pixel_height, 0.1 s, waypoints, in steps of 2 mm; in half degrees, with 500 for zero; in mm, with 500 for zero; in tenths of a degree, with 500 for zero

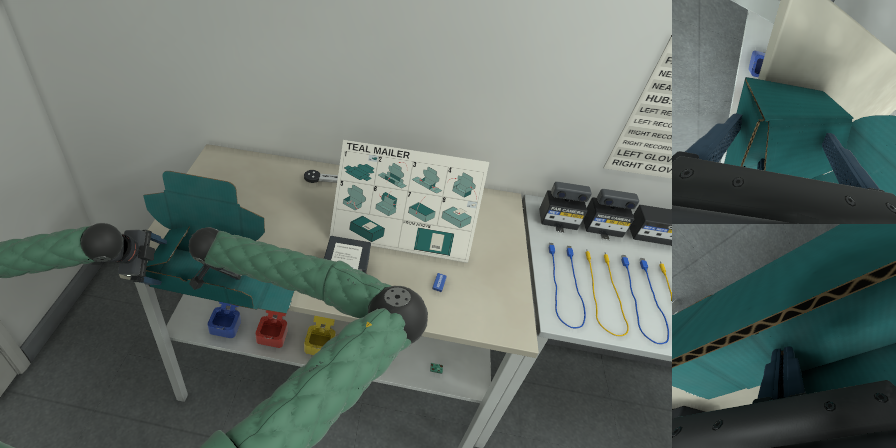R -233 1074 913, 17 92 36, -91 1 42, 2. L -427 1014 899, 33 82 47, 2 -50 86, 100. Base. Camera 1891, 3 69 72, 100 -5 0

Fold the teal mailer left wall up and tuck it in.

R235278400496497501498 L165261435475506538500 B500500500
